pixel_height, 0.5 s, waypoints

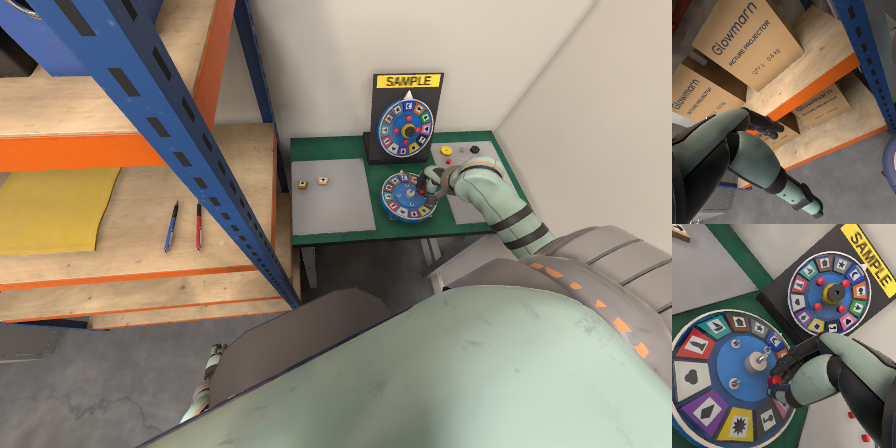R 259 547 379, -1 100 0, -18 -1 98, 5, tips 12 30 104, 20 48 105, 5 46 105. L -280 822 -45, 0 100 0, 42 0 -91, 81, tips 13 10 103, 18 -89 104, 3 -90 105. Base. Camera 903, 4 89 45, 100 -4 0

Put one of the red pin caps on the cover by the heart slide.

R422190357500500500509t500494500i500506500m500507500 L226363081t500500500i500500500m500500500 B500500500
